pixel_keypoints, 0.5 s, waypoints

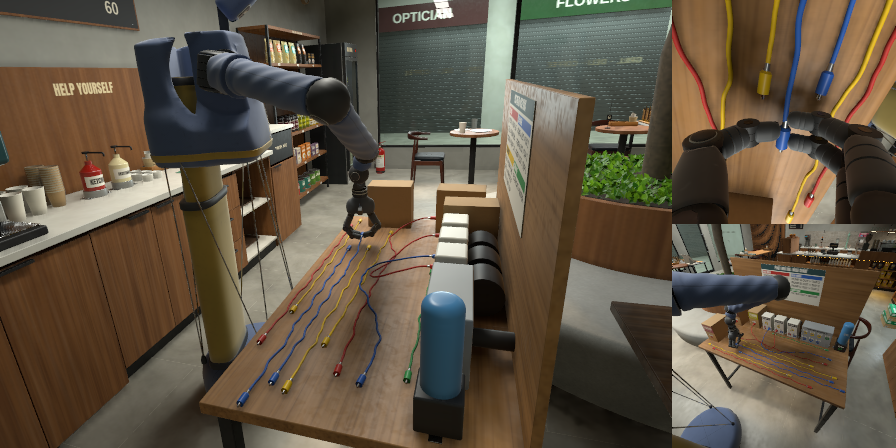R 105 52 1636, 7 91 40, -99 2 15, 7, tips 0 -15 157, 15 13 159, -15 15 160. Base. Camera 637, -5 -94 -34

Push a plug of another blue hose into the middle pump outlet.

R525463488527505488524505487t500509496i500492496m500491496
